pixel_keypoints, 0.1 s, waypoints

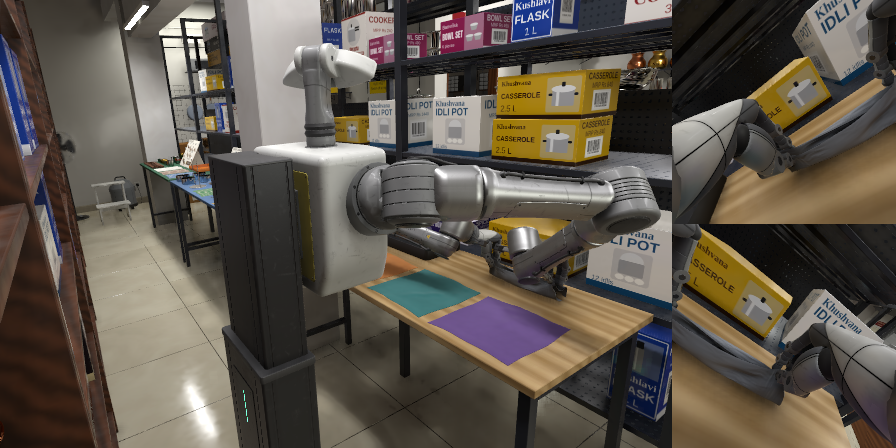R 627 166 1241, 33 84 43, 78 -50 39, 0, tips 19 51 131, 29 62 136, 7 62 137, -11 54 131. L 522 124 1400, 33 84 43, -77 51 -38, 0, tips 16 -38 134, 25 -51 135, 6 -53 136, -11 -51 131. Base. Camera 597, -6 -96 -28

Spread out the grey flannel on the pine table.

R705540498707592498711586498t503525486i492478490m499485492r500500500 L647515498652563498656558498t505461480i493521488m500512493r500499500 B500499500
